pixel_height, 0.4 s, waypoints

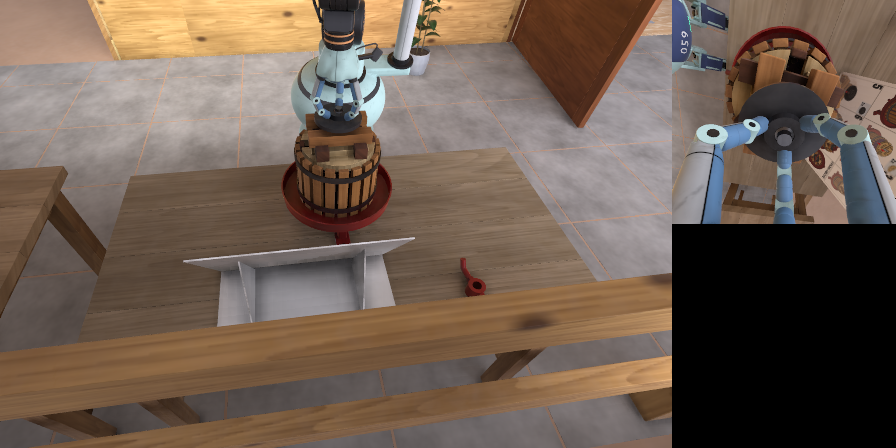R 11 484 752, 0 100 -1, -12 -1 -99, 39, tips 0 -28 146, 25 14 146, -22 13 145. Base. Camera 809, 1 76 65, 100 -2 0

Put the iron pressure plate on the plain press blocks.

R336114312500500500486t500506498i493496497m505496498 B500500500
